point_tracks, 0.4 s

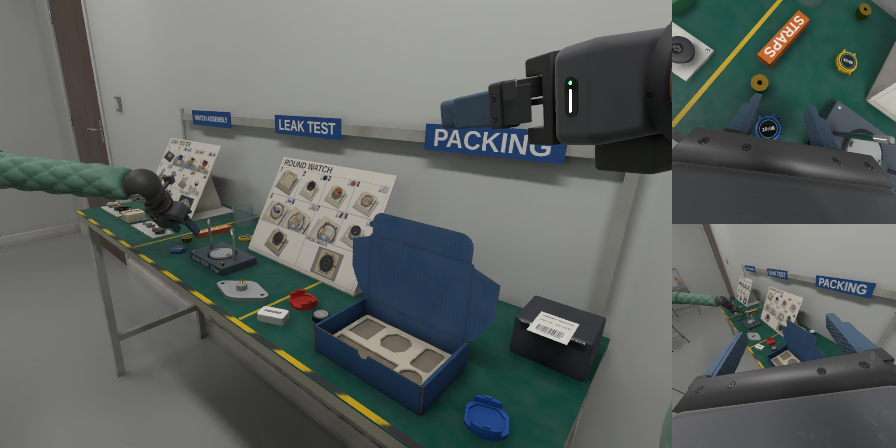R 147 -94 294, -19 -21 96, 97 -20 15, 110. L -446 17 1138, 21 54 81, 94 12 -32, 60. Base. Camera 438, 1 -95 -31
0: (698.1, 75.1, 0.178)
1: (447.6, 113.9, 0.284)
2: (598.7, 88.9, 0.303)
10: (162.1, 205.2, 1.041)
11: (196.4, 230.2, 1.125)
12: (174.6, 226.9, 1.151)
base: (0.000, 0.000, 0.000)

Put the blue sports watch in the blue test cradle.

0: (698.1, 76.2, 0.179)
1: (448.1, 114.4, 0.284)
2: (598.9, 89.5, 0.304)
10: (149.4, 209.3, 1.017)
11: (186.0, 233.0, 1.105)
12: (163.8, 229.7, 1.130)
